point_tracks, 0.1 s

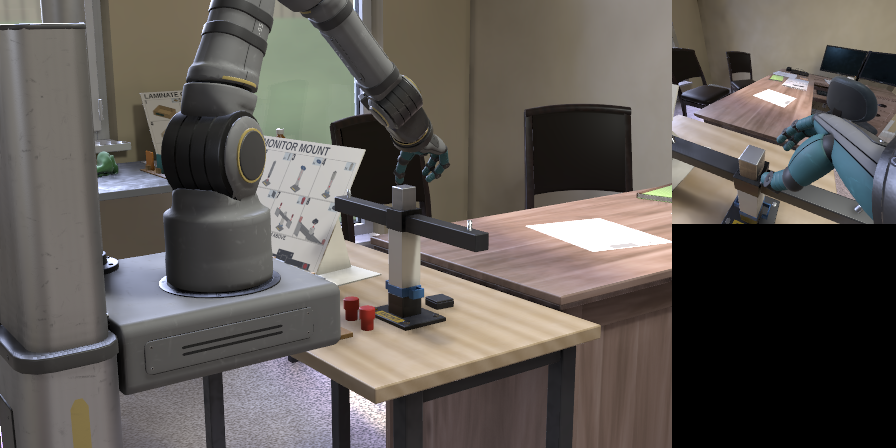R 131 -80 1520, -23 67 71, 88 -17 44, 42, tips 13 11 105, 20 67 106, 5 66 105. Base. Camera 514, -2 -98 -22
0: (436.3, 120.7, 1.436)
1: (397.9, 177.3, 1.507)
2: (429.5, 172.0, 1.534)
3: (0.013, 0.011, 0.105)
4: (0.020, 0.067, 0.106)
5: (0.005, 0.066, 0.105)
base: (0.000, 0.000, 0.000)

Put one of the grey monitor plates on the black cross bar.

0: (402.2, 86.1, 1.422)
1: (380.5, 150.7, 1.493)
2: (404.5, 146.4, 1.508)
3: (0.013, 0.022, 0.105)
4: (0.020, 0.055, 0.106)
5: (0.005, 0.054, 0.105)
